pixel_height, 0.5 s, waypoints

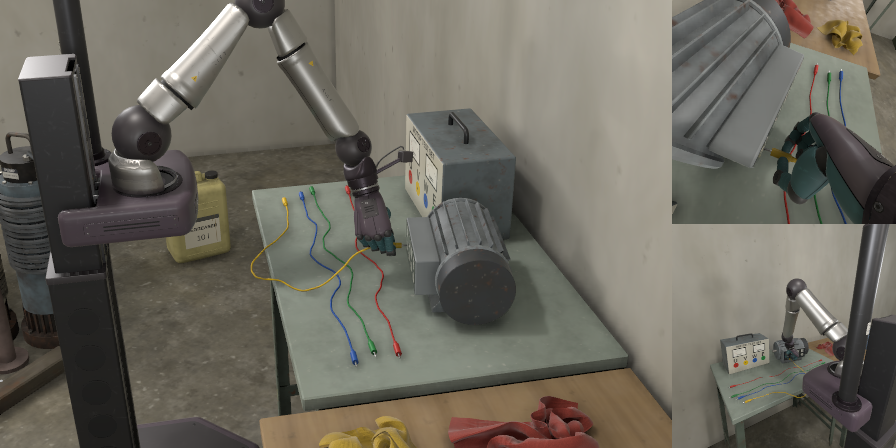R 103 946 1681, 31 91 27, 2 28 -96, 0, tips 18 35 106, 19 55 108, 6 45 62, -10 43 55, -22 42 51. Base. Camera 1010, -1 46 89, 100 2 0

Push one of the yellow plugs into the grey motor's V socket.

R393248063500500500499t503517490i504483488m500500499r500500499l501500500
